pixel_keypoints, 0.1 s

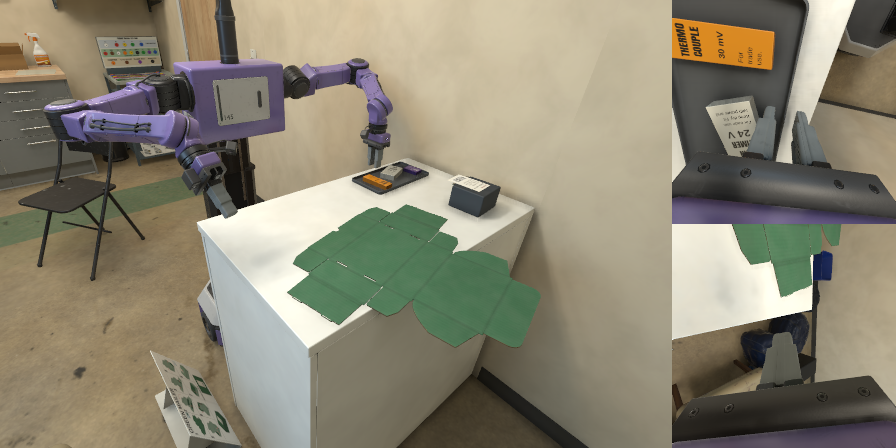R -236 -29 766, 54 84 -2, 56 -37 -74, 0. L 149 -236 1344, -3 85 52, -66 -41 63, 24. Base. Camera 1442, 4 -85 -52

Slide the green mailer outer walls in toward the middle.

R405420514430490516435483510 L542343460535390461544394460 B500500500
